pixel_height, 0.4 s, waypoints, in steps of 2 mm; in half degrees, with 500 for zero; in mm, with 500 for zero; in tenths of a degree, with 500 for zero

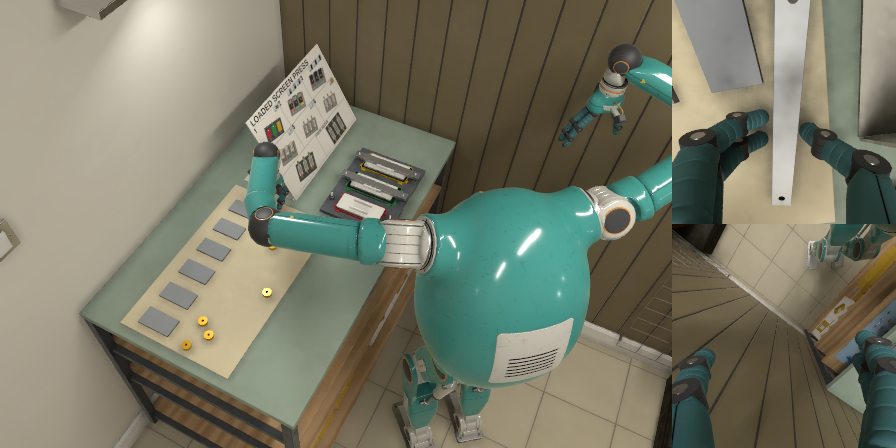R 666 1109 1167, 0 100 0, -97 0 -23, 126, tips 0 -75 146, 12 74 147, -12 74 147. L -183 1439 1182, 1 100 -2, 66 0 75, 28, tips 0 23 145, 12 -22 147, -12 -22 147. Base. Camera 2262, 0 79 62, 100 0 0

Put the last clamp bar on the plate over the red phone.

R590133577 L273210409500500500499t500501500i500501500m500500501 B500500500
